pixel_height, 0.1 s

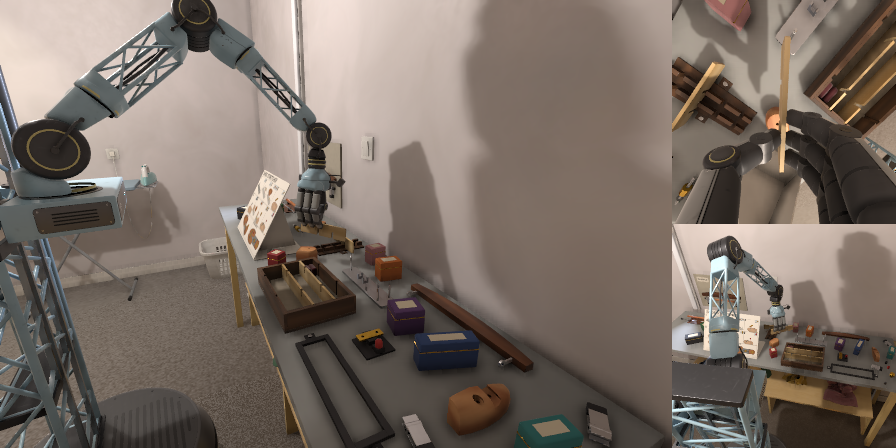R -79 312 1037, -8 99 -9, -47 -12 -88, 0, tips 0 -14 175, 30 9 178, 0 9 177, -30 9 177. Camera 463, 0 30 95, 100 2 0

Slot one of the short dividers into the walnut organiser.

R306224151500473501499t500522489i500489495m500490496r500489495
